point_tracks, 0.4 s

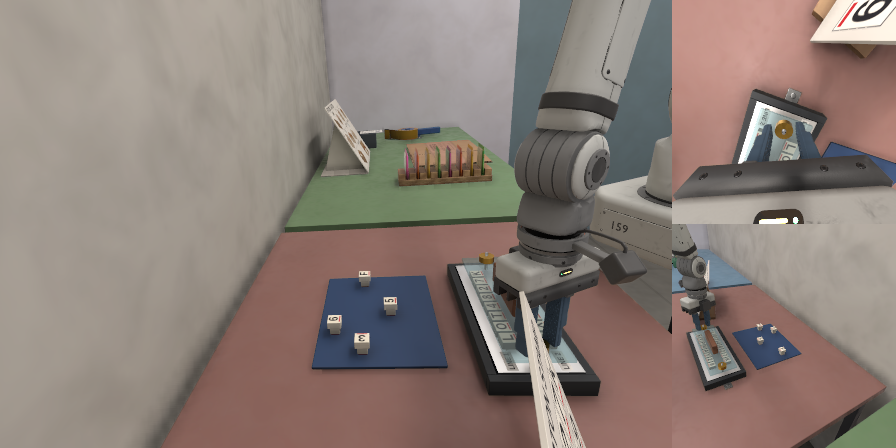R 253 144 490, 9 93 37, -93 21 -29, 33. Base. Camera 397, -9 -93 -37
0: (548.1, 252.1, 0.446)
1: (553.8, 332.4, 0.497)
2: (520.8, 344.7, 0.482)
base: (0.000, 0.000, 0.000)

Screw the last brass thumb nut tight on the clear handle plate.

0: (548.4, 252.4, 0.446)
1: (534.7, 326.0, 0.513)
2: (541.1, 352.8, 0.467)
